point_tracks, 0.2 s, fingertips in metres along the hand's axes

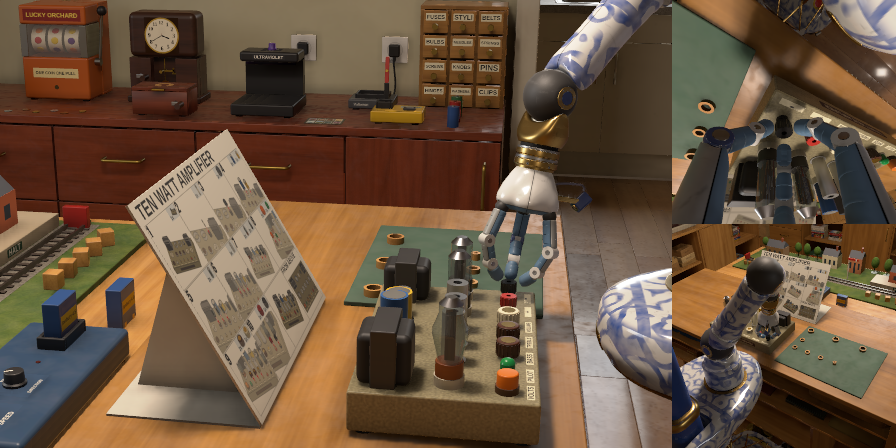R 248 68 1479, -19 98 11, -15 8 -99, 27, tips 0 -22 146, 19 11 146, -19 11 146. Base. Camera 594, 0 -96 -30
0: (529.0, 188.0, 1.467)
1: (510.6, 269.4, 1.503)
2: (511.2, 273.7, 1.456)
3 thumb: (0.000, -0.022, 0.146)
4 index: (0.019, 0.011, 0.146)
5 middle: (-0.019, 0.011, 0.146)
base: (0.000, 0.000, 0.000)

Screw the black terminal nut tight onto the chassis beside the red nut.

0: (529.0, 188.2, 1.466)
1: (503.2, 268.2, 1.501)
2: (518.9, 275.3, 1.457)
4 index: (0.018, 0.010, 0.146)
